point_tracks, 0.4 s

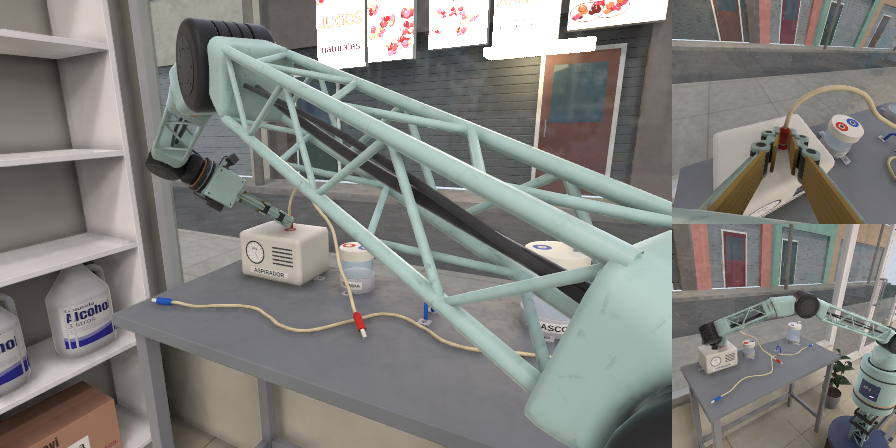R -148 -15 1170, 73 42 53, 50 20 -84, 16. Base. Camera 435, -3 -97 -24
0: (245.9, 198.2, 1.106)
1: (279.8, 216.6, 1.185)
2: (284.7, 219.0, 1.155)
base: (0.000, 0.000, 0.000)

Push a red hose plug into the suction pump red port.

0: (248.1, 203.9, 1.113)
1: (282.2, 223.3, 1.185)
2: (285.0, 224.7, 1.168)
